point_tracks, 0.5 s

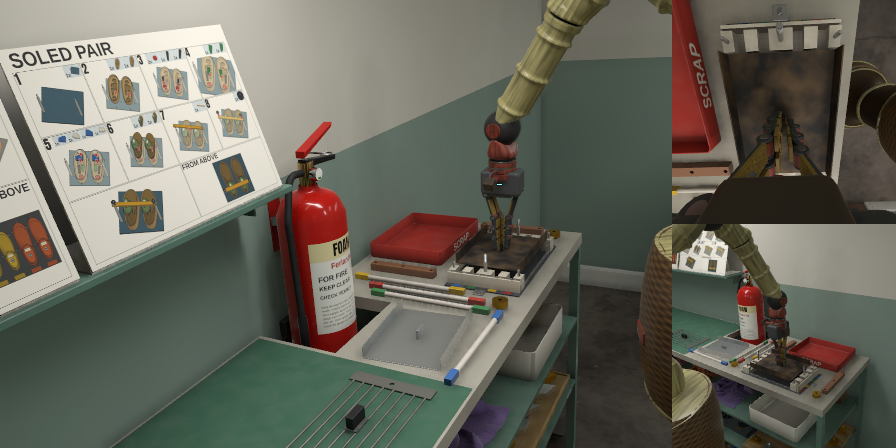R 404 41 1576, 9 94 33, 85 10 -52, 5. Base. Camera 645, -9 -94 -32
0: (501.4, 192.6, 1.537)
1: (496.6, 239.3, 1.582)
2: (506.7, 240.5, 1.569)
base: (0.000, 0.000, 0.000)

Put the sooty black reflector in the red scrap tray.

0: (480.1, 164.9, 1.563)
1: (477.0, 211.8, 1.607)
2: (485.0, 212.6, 1.596)
